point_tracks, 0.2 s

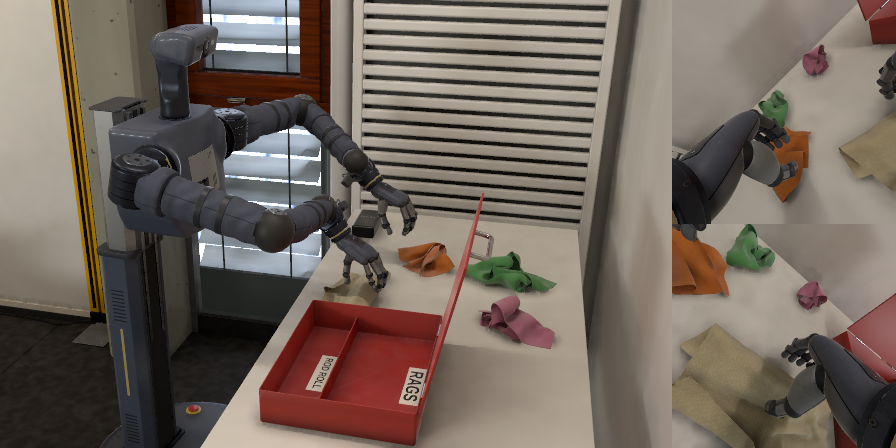R 72 149 2025, 1 93 37, 94 12 -32, 72, tips 15 3 124, 21 90 126, 4 90 125, -13 90 121, -27 88 109. L 169 18 2170, 15 94 30, -88 -1 47, 30, tips 15 -24 124, 21 -69 125, 4 -69 125, -12 -70 122, -28 -71 110. Base. Camera 1747, 0 -93 -38
0: (363.0, 238.1, 1.981)
1: (346.2, 278.5, 2.040)
2: (380.1, 283.5, 2.011)
3: (0.015, 0.003, 0.124)
4: (0.021, 0.090, 0.126)
5: (0.004, 0.090, 0.125)
6: (-0.013, 0.090, 0.121)
7: (-0.027, 0.088, 0.109)
10: (390.6, 187.8, 2.133)
11: (388.0, 229.3, 2.181)
12: (404.6, 229.5, 2.158)
13: (0.015, -0.024, 0.124)
14: (0.021, -0.069, 0.125)
15: (0.004, -0.069, 0.125)
16: (-0.012, -0.070, 0.122)
17: (-0.028, -0.071, 0.110)
base: (0.000, 0.000, 0.000)

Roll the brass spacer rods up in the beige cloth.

0: (363.2, 243.3, 1.985)
1: (346.5, 283.5, 2.045)
2: (380.3, 288.5, 2.015)
7: (-0.028, 0.091, 0.109)
10: (390.7, 187.9, 2.133)
11: (388.1, 229.3, 2.181)
12: (404.6, 229.5, 2.158)
15: (0.004, -0.070, 0.125)
17: (-0.027, -0.071, 0.109)
